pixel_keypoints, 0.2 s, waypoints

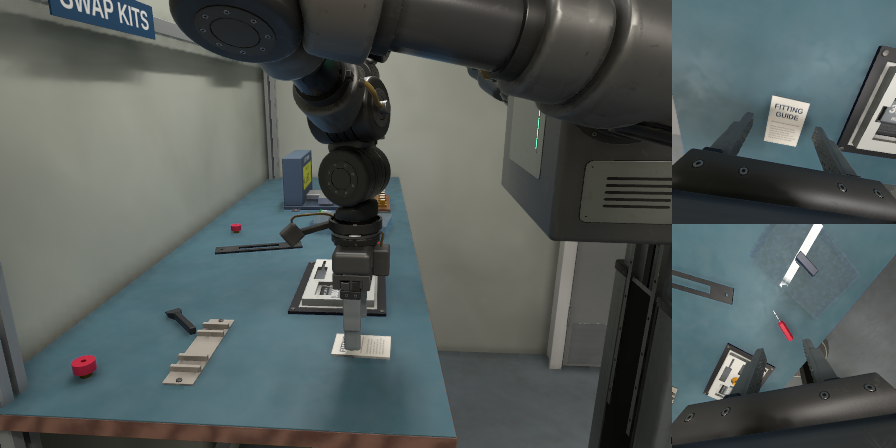R 55 -117 1055, 1 96 27, 76 -18 62, 51. L 27 138 640, 2 96 26, 15 -26 95, 82. Base. Camera 344, -2 -96 -27

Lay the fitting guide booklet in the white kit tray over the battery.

R523342500 L519532506522632495516678517
